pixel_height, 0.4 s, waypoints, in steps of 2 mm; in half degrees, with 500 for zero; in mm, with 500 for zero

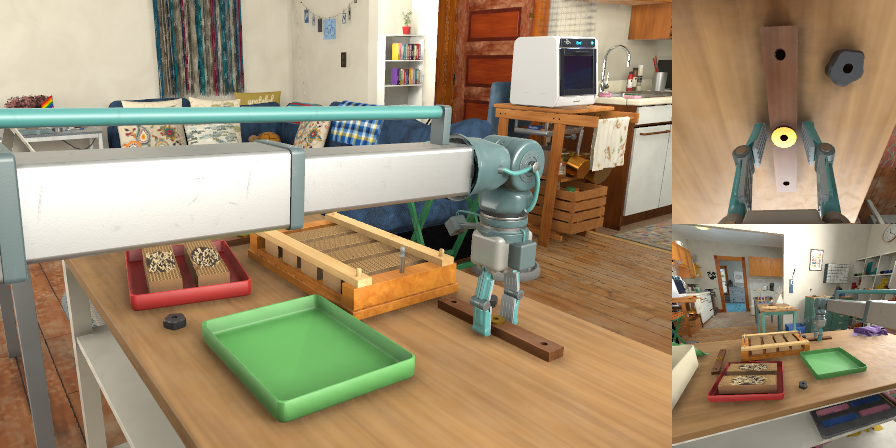R 229 363 780, 0 100 0, 83 0 55, 43. Camera 1179, 0 27 96, 100 0 0

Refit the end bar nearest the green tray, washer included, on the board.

R494318408500500500479
